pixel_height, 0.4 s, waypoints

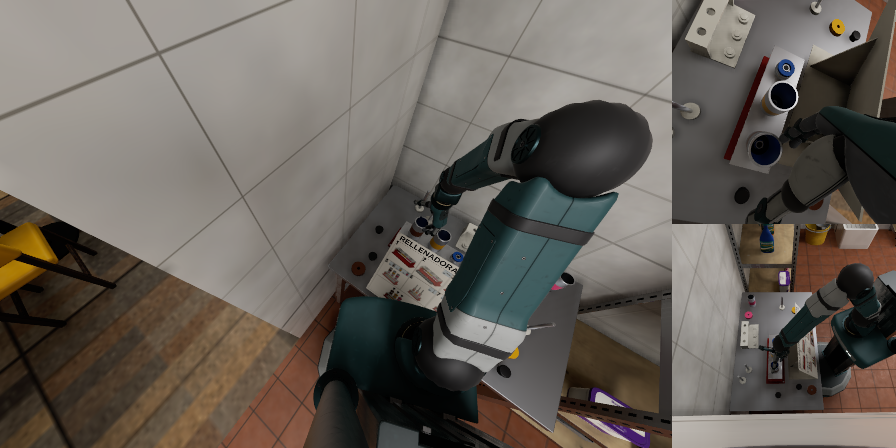R 310 679 434, -30 80 52, 40 60 -69, 89, tips 15 -7 124, 24 96 127, 6 100 125. Base. Camera 931, 0 86 51, 100 0 0

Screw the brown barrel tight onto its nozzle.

R423216252500396500501t500501500i500503499m500499500 B500500500
